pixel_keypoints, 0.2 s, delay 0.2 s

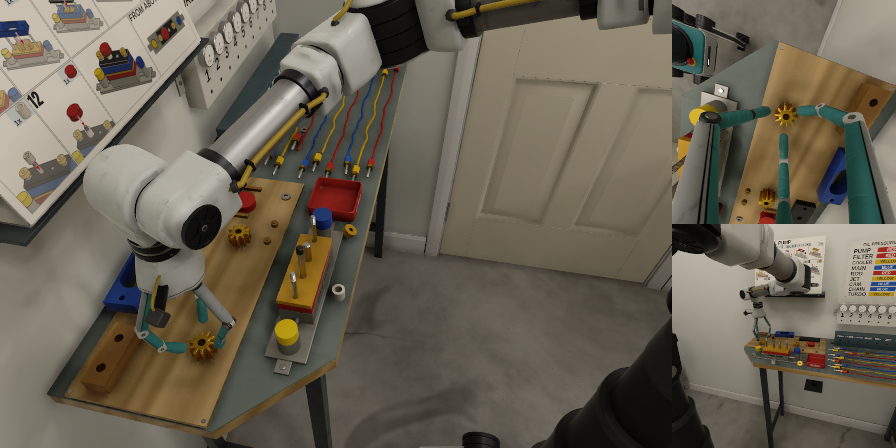R -201 165 703, 3 69 72, -91 -28 30, 47, tips 0 -30 199, 26 14 199, -26 15 199. Base. Camera 663, -3 -69 -72

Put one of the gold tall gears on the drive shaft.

R346604524386686520347661522t500500500i500500500m501500500 B500500500
